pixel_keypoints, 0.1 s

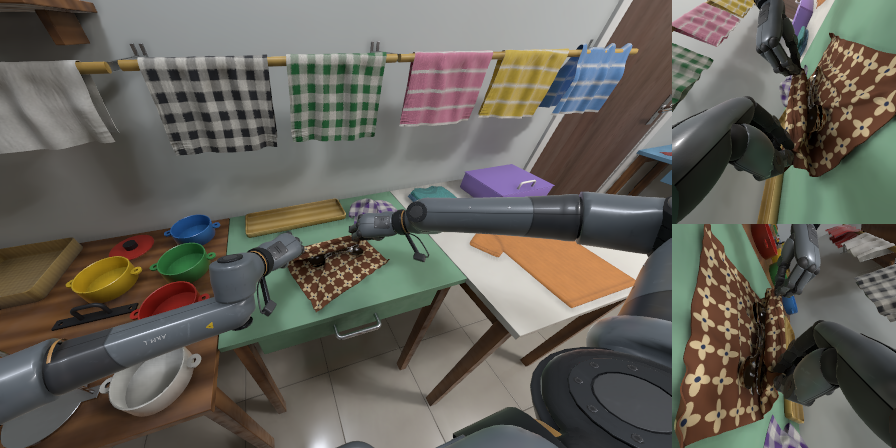R 74 40 689, -25 28 93, -96 -16 -21, 0, tips 17 41 121, 24 57 124, 6 54 123, -14 43 56. L -125 88 630, -12 24 96, -73 64 -25, 0, tips 17 -43 121, 24 -57 124, 6 -52 122, -14 -43 57. Base. Head -17 40. Camera 1318, 0 -77 -64

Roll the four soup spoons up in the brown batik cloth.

R540506496527522498521520498t502520491i499487495m500490495r500500500 L452542499452552500458544500t503482492i499511496m500506497r500500500 B500500500
